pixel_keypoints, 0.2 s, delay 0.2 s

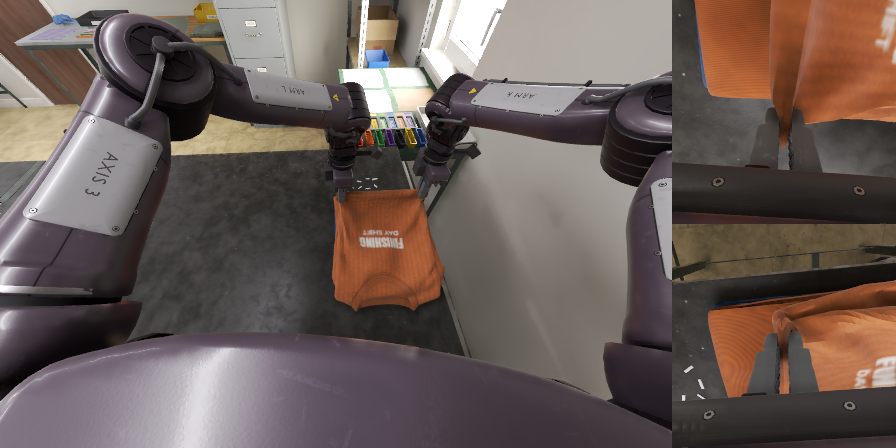R 255 -95 671, 1 60 80, 6 80 -60, 7. L 16 -82 663, 1 60 80, 6 80 -60, 7. Base. Head 6 56. Camera 641, 0 -55 -83

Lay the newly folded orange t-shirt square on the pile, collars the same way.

R591405564577447553579453562 L504410565504458563504452554 B500500500
